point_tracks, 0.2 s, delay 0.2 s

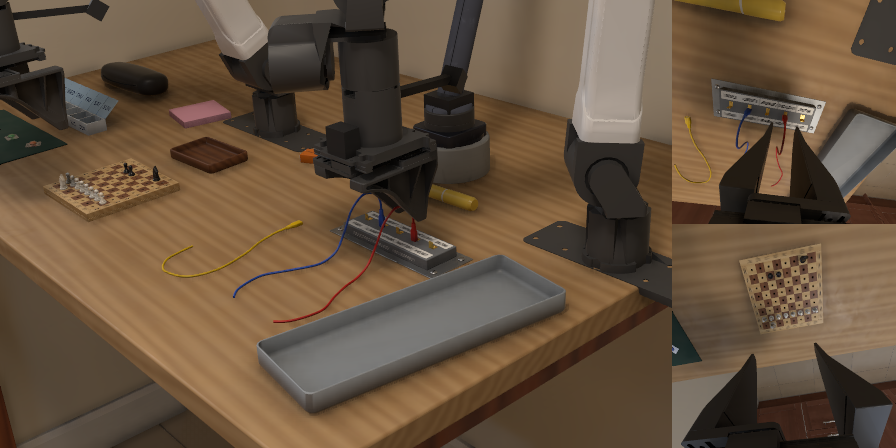R -356 -135 1205, 11 91 40, 64 24 -73, 75. L 79 -19 1029, 8 90 42, 63 29 -72, 28. Camera 481, -7 -90 -42
0: (23.7, 17.1, 1.157)
1: (30.6, 107.8, 1.240)
2: (63.8, 120.2, 1.171)
10: (404.3, 96.1, 0.978)
11: (425.6, 211.5, 1.011)
12: (394.5, 199.0, 1.046)

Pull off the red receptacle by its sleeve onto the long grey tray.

10: (406.4, 115.7, 0.987)
11: (427.2, 229.4, 1.020)
12: (396.2, 216.4, 1.055)
